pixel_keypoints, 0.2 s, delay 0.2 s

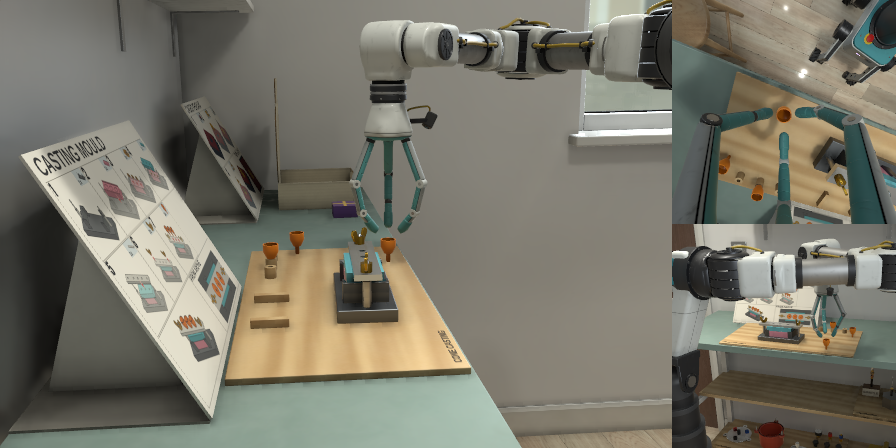R 88 0 1176, 2 97 22, -8 22 -97, 37, tips 0 -25 200, 22 13 200, -22 13 200. Base. Camera 334, -2 -98 -22

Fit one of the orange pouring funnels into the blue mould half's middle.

R551417505551516503551527508t500500500i500500500m500500500 B500500500
